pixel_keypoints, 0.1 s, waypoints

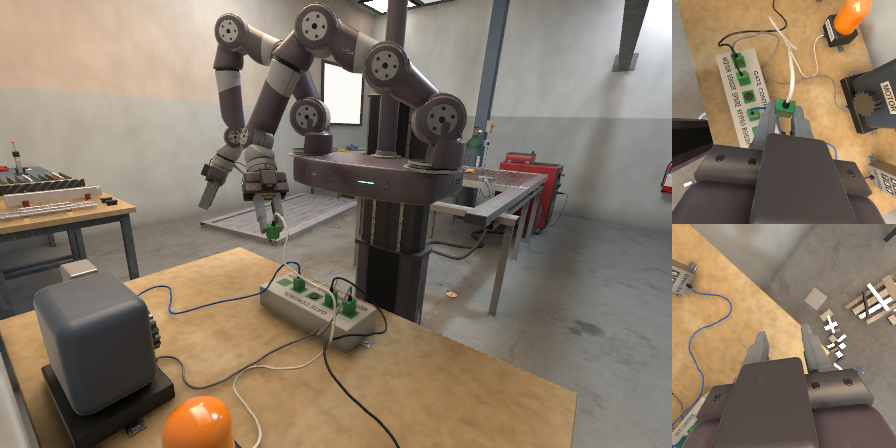R -404 -65 997, -44 89 11, -21 -23 95, 48. L -140 4 700, 22 92 -32, -90 7 -43, 25. Base. Camera 436, 3 -95 -30

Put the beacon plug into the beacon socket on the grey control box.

R379415512362468528371462527 L422464571432528574445525574 B500499500
